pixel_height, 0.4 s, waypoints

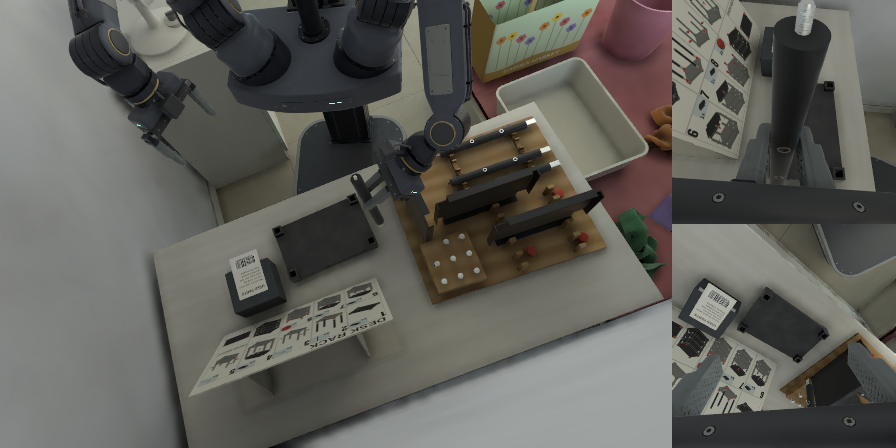R -407 693 469, 24 97 -11, 44 0 90, 110. L -72 811 355, -70 66 -26, -34 2 94, 21. Base. Camera 1092, -16 93 35, 99 17 0

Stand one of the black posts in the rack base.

R193133399 L363213229497496512479 B500500500
